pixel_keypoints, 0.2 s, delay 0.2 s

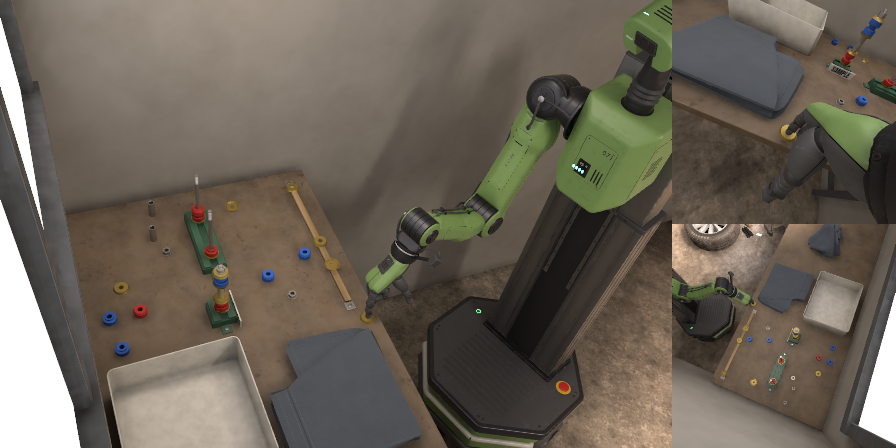R 124 195 1598, 16 76 63, -94 31 -14, 62, tips 15 -6 125, 15 98 126, 6 44 74, -10 40 66. Base. Camera 2109, 11 -68 -73

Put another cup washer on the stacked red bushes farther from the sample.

R554565505575610505546627505t500500500i500500500m500500500r500500500
